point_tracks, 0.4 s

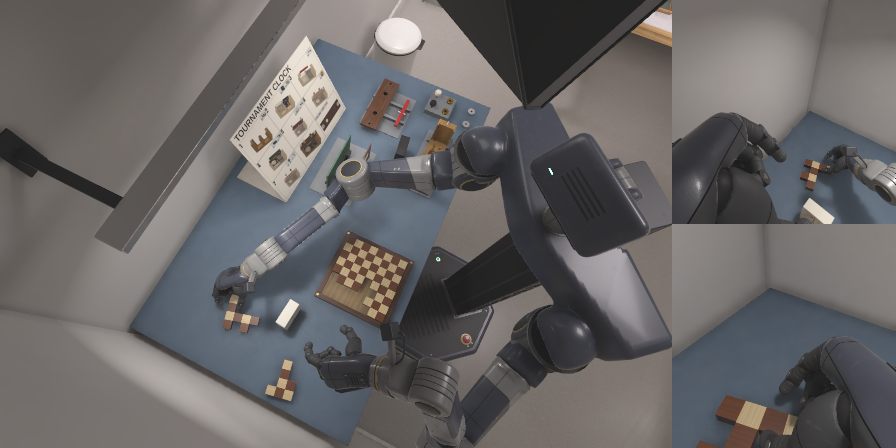R -308 230 1150, -13 81 58, -98 -18 4, 23, tips 15 20 124, 15 73 126, 6 44 74, -10 40 66, -21 39 60. L -17 224 777, -29 -28 91, 90 -40 17, 39, tips 15 -10 124, 16 -83 125, 6 -44 74, -10 -40 66, -22 -40 59. Base. Camera 1208, 2 -34 -94
0: (227.4, 272.1, 1.081)
1: (235.8, 304.1, 1.150)
2: (221.3, 301.2, 1.151)
3: (0.015, 0.020, 0.124)
4: (0.015, 0.073, 0.126)
5: (0.006, 0.044, 0.074)
6: (-0.010, 0.040, 0.066)
7: (-0.021, 0.039, 0.060)
10: (345.9, 376.9, 0.667)
11: (339.7, 331.3, 0.781)
12: (312.5, 344.7, 0.772)
13: (0.015, -0.010, 0.124)
14: (0.016, -0.083, 0.125)
15: (0.006, -0.044, 0.074)
16: (-0.010, -0.040, 0.066)
17: (-0.022, -0.040, 0.059)
base: (0.000, 0.000, 0.000)

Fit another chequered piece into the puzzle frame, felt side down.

0: (228.0, 272.9, 1.085)
1: (235.6, 304.6, 1.154)
2: (222.8, 302.0, 1.155)
3: (0.015, 0.025, 0.124)
4: (0.015, 0.067, 0.126)
5: (0.006, 0.044, 0.073)
7: (-0.021, 0.039, 0.059)
10: (345.6, 377.0, 0.667)
11: (339.6, 331.3, 0.782)
12: (312.3, 344.7, 0.772)
14: (0.016, -0.084, 0.125)
15: (0.006, -0.043, 0.074)
17: (-0.021, -0.040, 0.059)
